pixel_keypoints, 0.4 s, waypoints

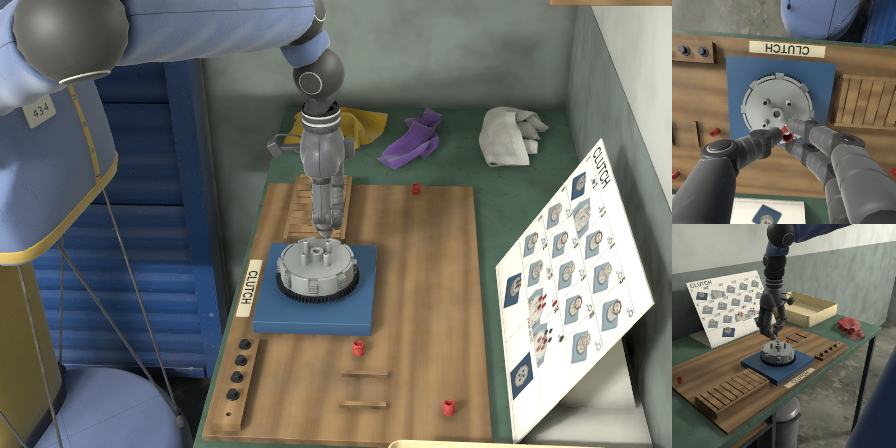R -15 -3 1550, 4 83 55, 7 -55 83, 3, tips 0 -13 176, 15 13 178, -15 13 178. Base. Camera 1805, -3 -83 -56

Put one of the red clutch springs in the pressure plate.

R487408504490507505491499503t500507498i500494498m500495498 B500500500
